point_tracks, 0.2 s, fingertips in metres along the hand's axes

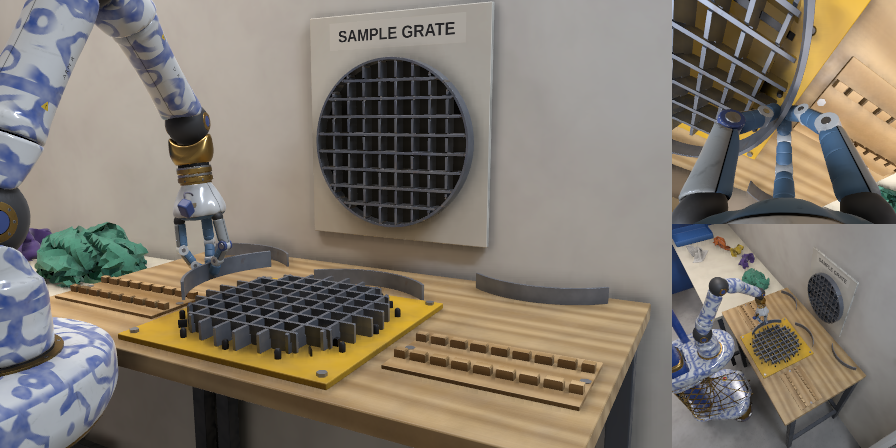R -224 77 1158, 11 99 12, -85 3 53, 1, tips 0 -12 146, 5 3 145, -5 3 145. Base. Camera 354, -2 -98 -18
0: (197.5, 198.9, 1.143)
1: (211.4, 266.9, 1.152)
2: (202.6, 266.9, 1.163)
3 thumb: (0.000, -0.012, 0.146)
4 index: (0.005, 0.003, 0.145)
5 middle: (-0.005, 0.003, 0.145)
base: (0.000, 0.000, 0.000)

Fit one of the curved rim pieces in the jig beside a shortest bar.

0: (199.4, 206.5, 1.147)
1: (213.7, 274.6, 1.154)
2: (201.6, 274.1, 1.169)
3 thumb: (0.000, 0.004, 0.136)
4 index: (-0.015, -0.008, 0.130)
5 middle: (0.014, -0.008, 0.130)
